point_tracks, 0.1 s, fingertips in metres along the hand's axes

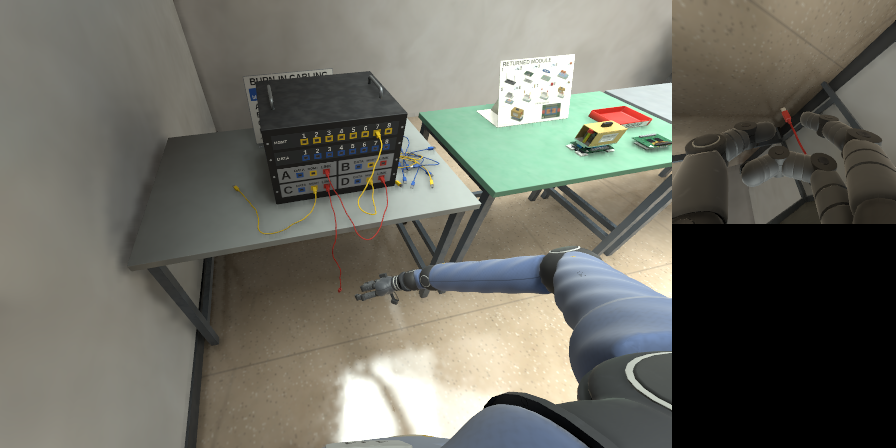R 112 289 1259, -69 29 66, -63 21 -75, 3, tips 0 -22 169, 15 31 178, -15 -25 119. Base. Head -14 46. Camera 1573, 0 -69 -72
0: (382.5, 284.8, 1.180)
1: (362.1, 287.9, 1.267)
2: (359.2, 289.9, 1.250)
3 thumb: (0.000, -0.022, 0.169)
4 index: (0.015, 0.031, 0.178)
5 middle: (-0.015, -0.025, 0.119)
base: (0.000, 0.000, 0.000)
head: (-0.239, 0.806)

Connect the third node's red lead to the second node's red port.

0: (376.2, 286.5, 1.212)
1: (356.9, 289.1, 1.301)
2: (353.9, 290.9, 1.284)
3 thumb: (0.000, -0.022, 0.168)
head: (-0.238, 0.806)
